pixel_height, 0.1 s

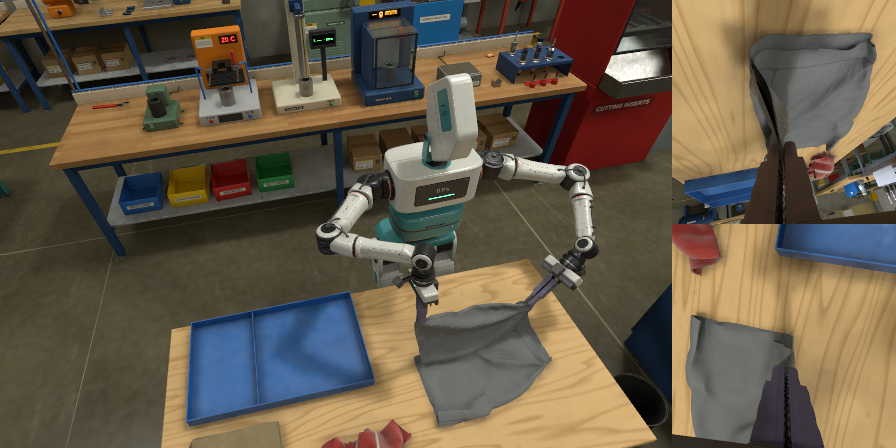R 224 1160 725, 4 98 -17, -24 18 96, 2. L 629 1237 831, -68 61 -40, 43 -10 -90, 4. Base. Camera 1386, -3 70 71, 100 4 0

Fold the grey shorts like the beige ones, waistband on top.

R417310227508500502498 L526296148493508498501 B500500500
